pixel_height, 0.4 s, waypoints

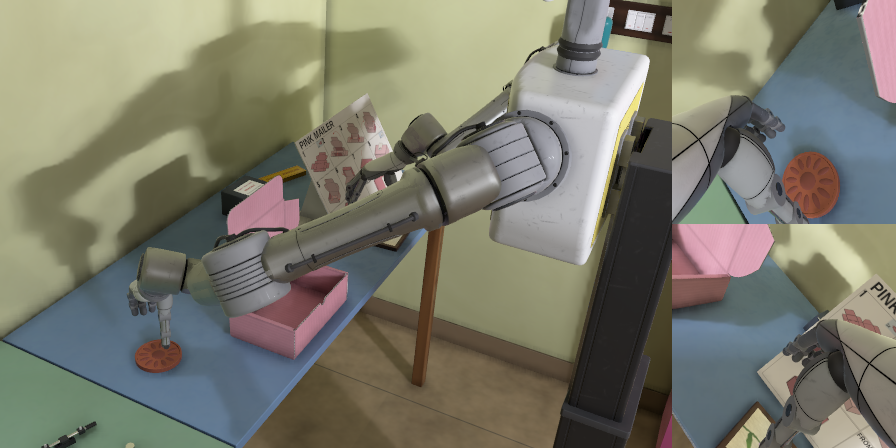R 131 922 1672, -1 100 2, -99 -1 11, 104, tips 9 -10 133, 25 113 135, 7 113 135, -11 113 132. L -330 963 1214, 0 100 2, 53 1 -85, 104, tips 9 10 133, 25 -112 135, 6 -112 135, -11 -113 131. Base. Camera 1051, 2 51 86, 100 -3 0

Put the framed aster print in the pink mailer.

R388202111499532503499t500500500i500500500m500500500r500499500 L157325083500500501500t500500500i500500500m500500500r500501500 B500500500
